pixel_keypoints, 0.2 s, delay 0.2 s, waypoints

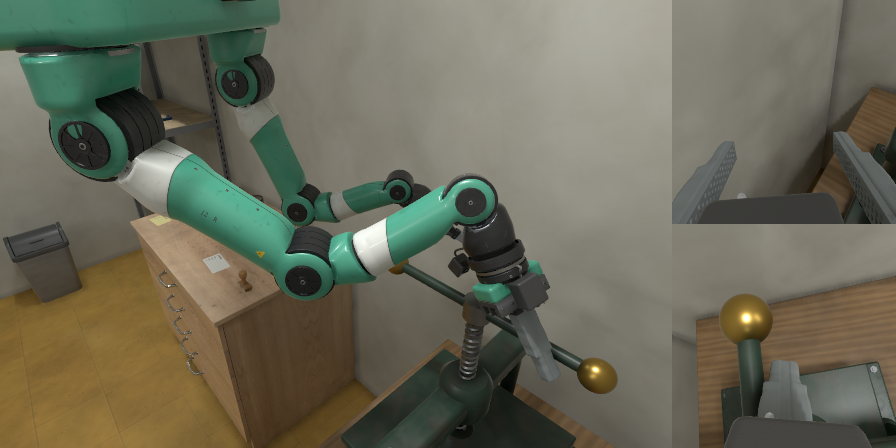R 274 188 504, 43 90 4, -87 43 -26, 0. L 346 45 882, 85 53 7, -23 48 -85, 80. Base. Camera 1671, -5 -88 -48

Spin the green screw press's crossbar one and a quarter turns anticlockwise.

R665584490709702491697714491 L607487500 B501500500
